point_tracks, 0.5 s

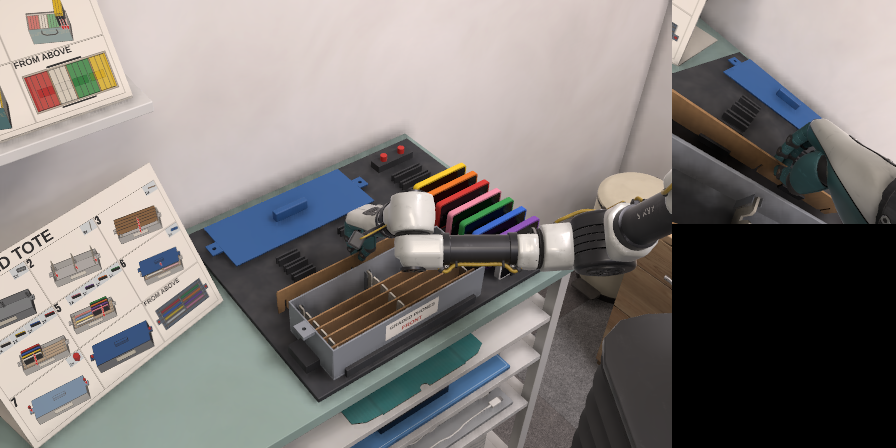R 46 56 1499, -5 68 73, -57 -62 54, 0, tips 15 41 123, 23 52 125, 6 52 125, -10 40 62, -21 40 56. Base. Camera 1106, -1 -75 -67
0: (363.9, 208.8, 1.411)
1: (362.1, 255.4, 1.493)
2: (356.0, 248.8, 1.504)
3: (0.015, 0.041, 0.123)
4: (0.023, 0.052, 0.125)
5: (0.006, 0.052, 0.125)
6: (-0.010, 0.040, 0.062)
7: (-0.021, 0.040, 0.056)
base: (0.000, 0.000, 0.000)

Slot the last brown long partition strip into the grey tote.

0: (363.8, 203.2, 1.402)
1: (361.9, 250.4, 1.484)
2: (355.8, 243.8, 1.495)
3: (0.021, 0.080, 0.099)
4: (0.019, 0.032, 0.114)
5: (0.004, 0.032, 0.112)
6: (-0.010, 0.040, 0.058)
7: (-0.021, 0.040, 0.053)
